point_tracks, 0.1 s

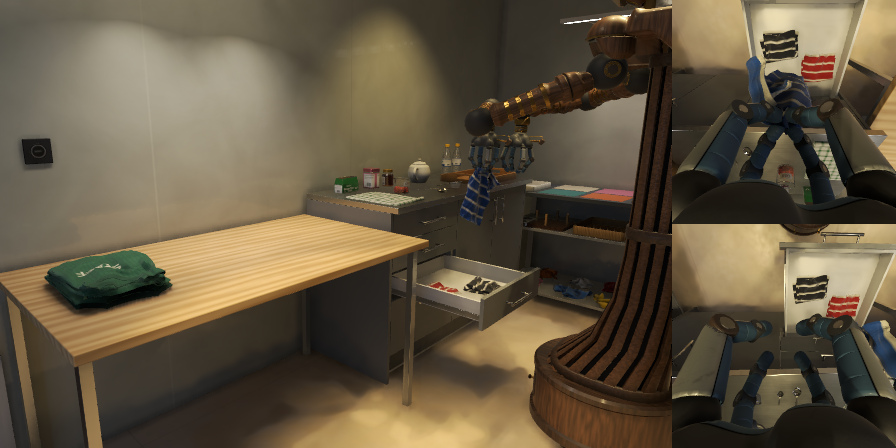R 891 -274 2359, -6 97 23, -100 -5 -3, 54, tips 0 -37 179, 37 0 179, 0 37 179, -37 0 179. L 690 -260 2243, -5 95 31, 1 31 -95, 8, tips 0 16 174, 15 1 173, 0 -12 172, -15 0 173. Base. Camera 1319, 0 -98 -22
0: (517.8, 143.6, 2.332)
1: (521.5, 168.4, 2.360)
2: (506.9, 167.5, 2.358)
3: (0.000, -0.037, 0.179)
4: (0.037, 0.000, 0.179)
5: (0.000, 0.037, 0.179)
6: (-0.037, 0.000, 0.179)
10: (484.7, 142.5, 2.206)
11: (481.8, 168.5, 2.230)
12: (480.0, 167.3, 2.257)
13: (0.000, 0.016, 0.174)
14: (0.015, 0.001, 0.173)
15: (0.000, -0.012, 0.172)
16: (-0.015, 0.000, 0.173)
base: (0.000, 0.000, 0.000)

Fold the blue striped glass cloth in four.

0: (520.0, 144.0, 2.322)
1: (524.1, 168.7, 2.351)
2: (509.4, 168.1, 2.349)
4: (0.037, 0.000, 0.180)
10: (488.2, 142.8, 2.190)
11: (485.7, 168.9, 2.215)
12: (484.3, 168.2, 2.234)
13: (0.000, -0.005, 0.160)
14: (-0.016, 0.000, 0.150)
15: (0.000, 0.017, 0.150)
16: (0.016, 0.000, 0.151)
